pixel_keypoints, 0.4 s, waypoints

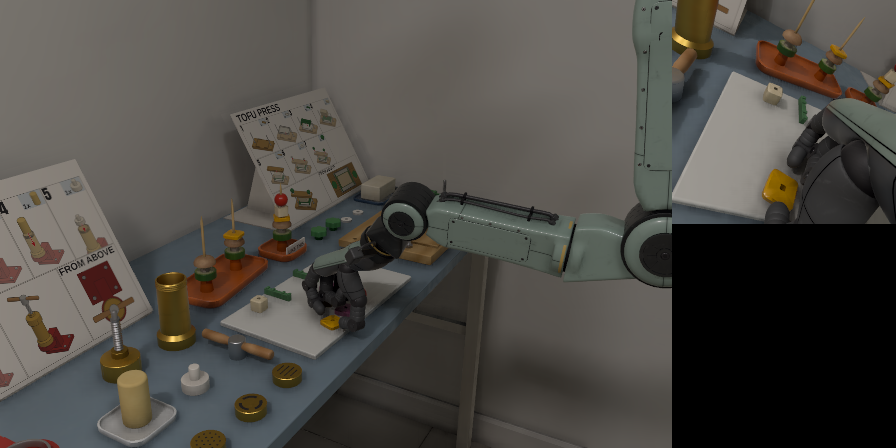R -6 167 1115, -9 95 30, -66 -28 69, 26, tips 22 25 129, 22 87 130, 8 52 89, -13 49 80. Camera 577, 0 -93 -36

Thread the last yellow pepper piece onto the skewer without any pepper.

R502553503505658501486641504t501500500i500500500m500500500r500500500
